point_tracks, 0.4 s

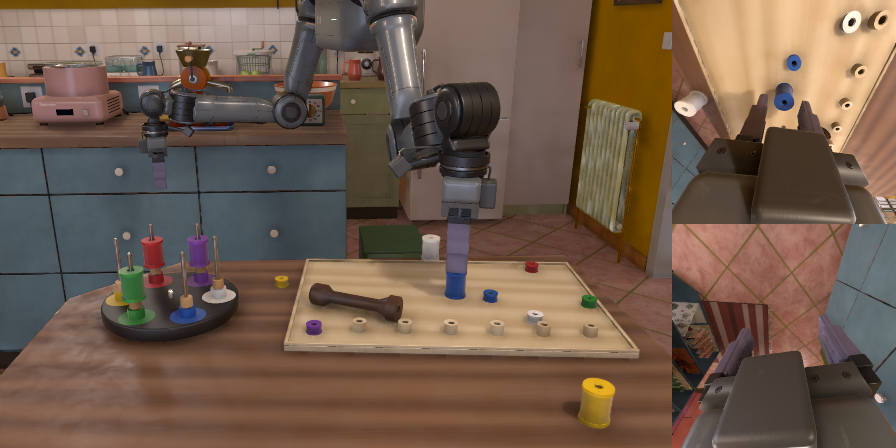R -482 -121 1675, 1 95 31, -28 -30 91, 94. L 173 47 869, 0 95 31, -23 31 -92, 45. Base. Camera 1247, -1 -95 -31
0: (155.2, 135.4, 1.637)
1: (159.9, 183.8, 1.623)
2: (159.2, 174.1, 1.727)
10: (461.7, 173.9, 0.832)
11: (455.4, 264.3, 0.839)
12: (457.3, 248.1, 0.899)
base: (0.000, 0.000, 0.000)

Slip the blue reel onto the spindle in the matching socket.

0: (155.1, 135.4, 1.637)
1: (159.7, 183.8, 1.623)
2: (159.1, 174.1, 1.727)
10: (460.4, 199.7, 0.842)
11: (454.3, 288.8, 0.850)
12: (456.2, 271.3, 0.909)
